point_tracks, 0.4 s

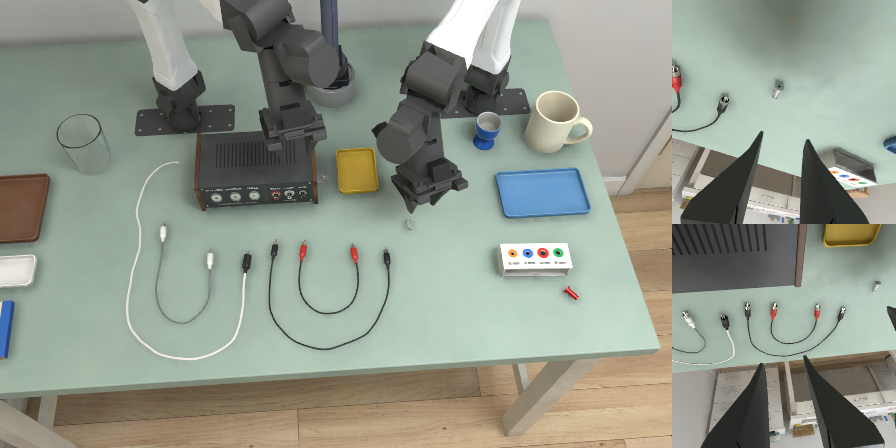R -65 -110 1029, 14 85 51, 97 -23 10, 37. L 146 -36 1106, 18 84 52, 92 -33 22, 39. Camera 998, -1 -52 -86
0: (280.5, 83.0, 0.968)
1: (277.2, 158.3, 1.026)
2: (311.7, 150.7, 1.032)
10: (411.4, 139.2, 1.044)
11: (434.7, 196.5, 1.112)
12: (404.2, 207.6, 1.099)

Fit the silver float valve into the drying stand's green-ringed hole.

0: (280.5, 83.0, 0.968)
1: (277.2, 158.3, 1.027)
2: (311.7, 150.7, 1.032)
10: (425.2, 153.0, 1.025)
11: (454.1, 200.0, 1.108)
12: (422.5, 223.2, 1.081)
